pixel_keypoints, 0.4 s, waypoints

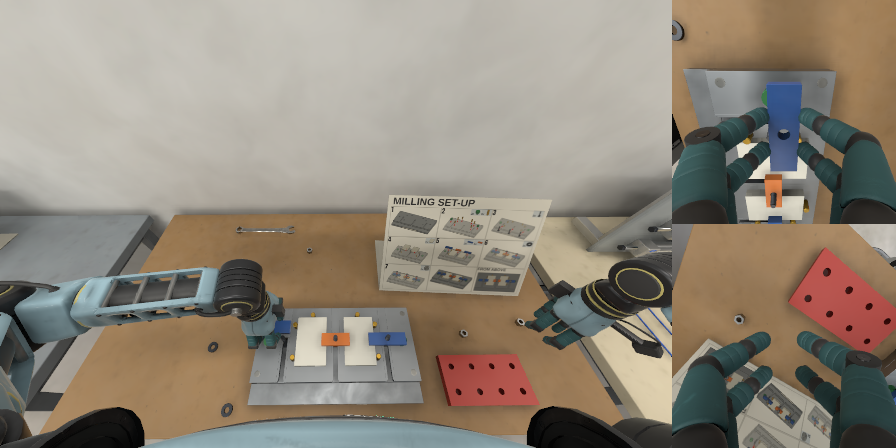R 449 220 481, 0 65 76, -82 44 -37, 22, tips 19 -19 131, 19 19 131, -19 19 131, -19 -19 131. L -153 240 525, 0 64 77, -1 -77 64, 23, tips 19 20 130, 19 -20 131, -19 -20 130, -19 20 131. Base. Head 0 50. Camera 668, 0 -65 -76

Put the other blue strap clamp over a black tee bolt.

R755620500712641503700662497m500500500r500500500 L433638498445654489444673506t500494499i500512496m500511497r500490497 B500500500
